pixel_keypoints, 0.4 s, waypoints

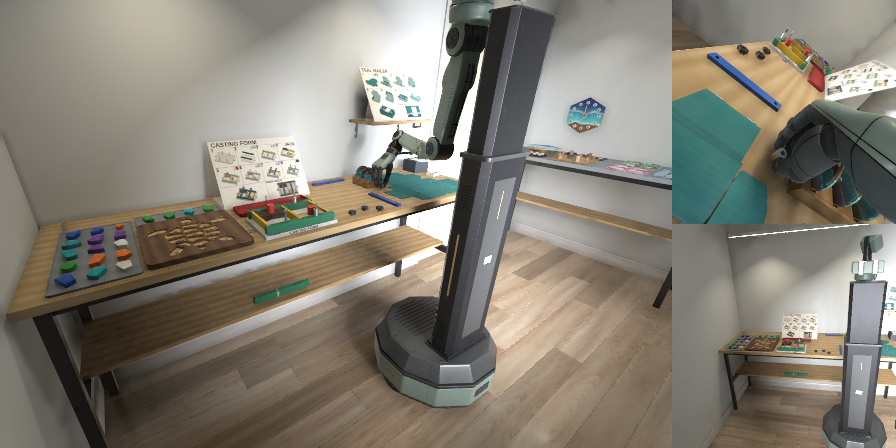R 242 -209 1672, -5 93 37, -80 18 -57, 11, tips 19 40 149, 31 71 150, 8 68 150, -14 49 80. Base. Camera 488, 1 -92 -39

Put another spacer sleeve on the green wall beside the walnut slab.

R544403486543436484540437489t502512496i499494498m499496497r500500494 B500500500
